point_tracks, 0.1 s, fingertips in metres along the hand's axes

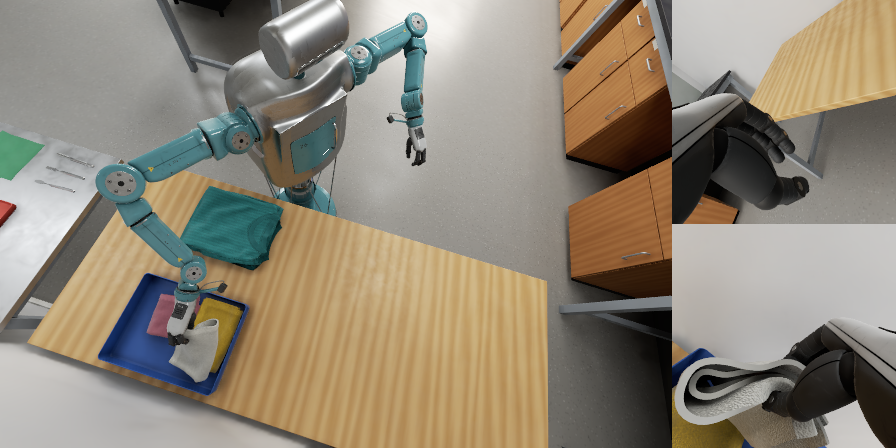R -456 342 809, -20 74 65, -21 61 -76, 9, tips 15 33 125, 22 58 126, 4 57 126. L 312 -267 1091, 0 51 86, -43 -78 46, 28, tips 15 -25 124, 21 -69 125, 4 -69 125. Base. Camera 1887, 7 -36 -93
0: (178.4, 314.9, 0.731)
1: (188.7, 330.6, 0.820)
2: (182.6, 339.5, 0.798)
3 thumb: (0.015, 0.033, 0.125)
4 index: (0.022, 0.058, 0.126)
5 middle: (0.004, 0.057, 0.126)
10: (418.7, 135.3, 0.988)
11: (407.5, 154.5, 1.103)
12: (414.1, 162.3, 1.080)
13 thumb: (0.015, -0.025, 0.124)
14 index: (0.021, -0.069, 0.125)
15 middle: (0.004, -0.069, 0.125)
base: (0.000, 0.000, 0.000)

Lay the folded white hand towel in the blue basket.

0: (180.3, 311.6, 0.741)
1: (190.0, 328.1, 0.828)
2: (185.9, 334.1, 0.813)
3 thumb: (0.015, 0.037, 0.124)
4 index: (0.021, 0.055, 0.125)
5 middle: (0.005, 0.056, 0.125)
14 index: (0.021, -0.069, 0.124)
